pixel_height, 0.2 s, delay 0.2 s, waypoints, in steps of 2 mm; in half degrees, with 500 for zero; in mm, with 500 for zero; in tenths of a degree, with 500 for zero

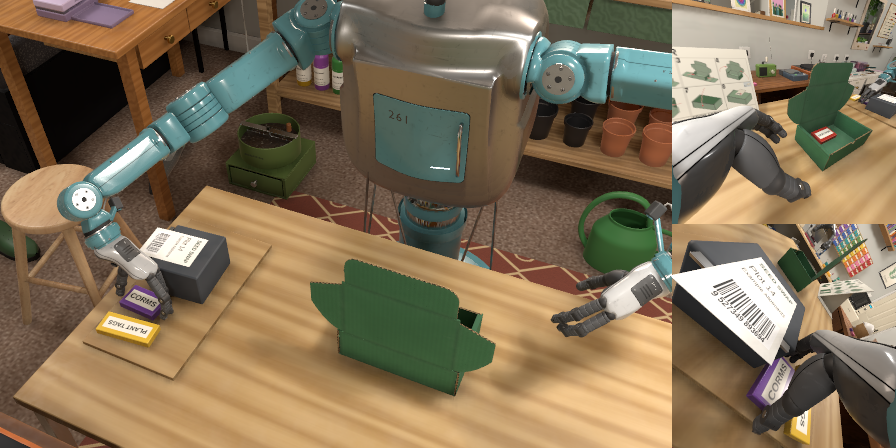R -390 986 851, -7 99 -16, 89 -1 -46, 96, tips 15 -9 124, 21 103 125, 4 103 126. L 360 851 714, -57 71 42, 60 0 80, 75, tips 15 -2 124, 21 -92 126, 4 -92 125. Base. Camera 1728, -2 68 73, 100 2 0

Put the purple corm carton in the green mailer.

R142299371500499501489t500507501i500494500m500496500 L572302439500501500499t500499500i500500501m500499500 B500500500
